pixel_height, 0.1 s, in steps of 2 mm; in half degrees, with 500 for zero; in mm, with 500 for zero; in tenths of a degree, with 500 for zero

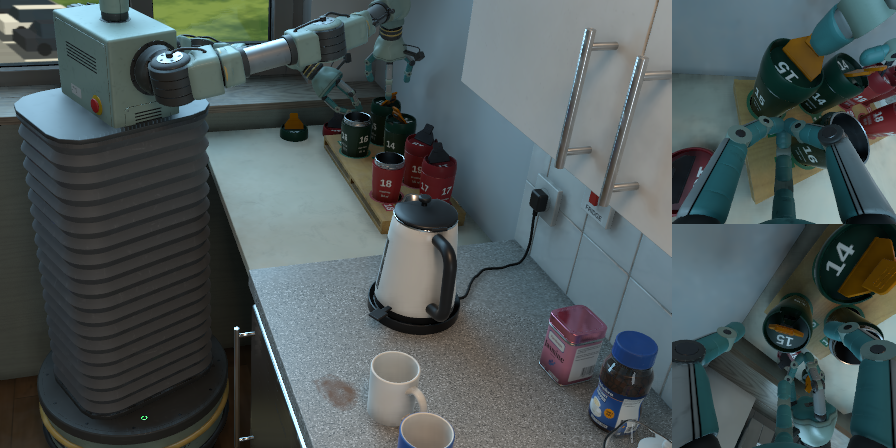R 195 759 2066, 7 97 21, -89 16 -43, 98, tips 0 -57 146, 50 29 146, -49 29 146. L 113 848 2087, 79 56 -26, 30 -72 -62, 0, tips 0 8 146, 7 -4 146, -6 -4 147. Base. Camera 1827, 3 51 86, 100 -6 0

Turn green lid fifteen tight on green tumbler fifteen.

R388082534500500500499t500500500i500500500m499500500 L359123465500500500500t500496499i495502498m505503497 B500500500
